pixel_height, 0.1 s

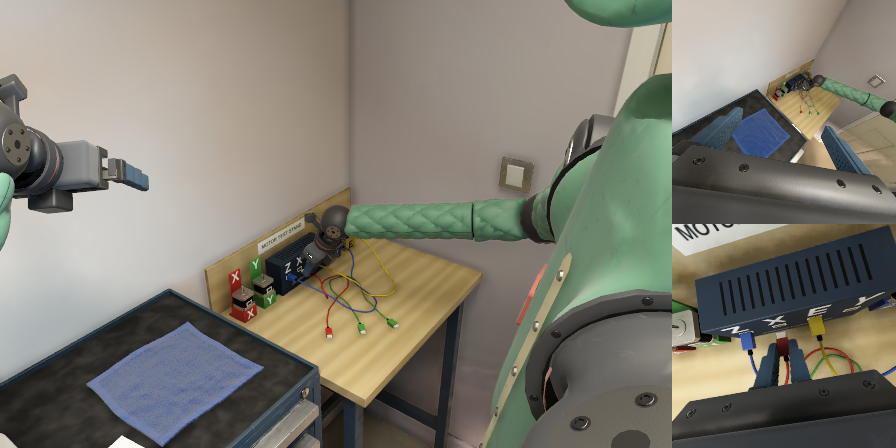R -83 825 1290, -39 88 29, 60 0 80, 15. L -310 278 637, 8 57 82, 99 -11 -2, 110. Base. Camera 887, -1 47 88, 100 1 0

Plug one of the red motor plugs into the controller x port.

R308269062500500500485 L094186609500500500500 B500500500
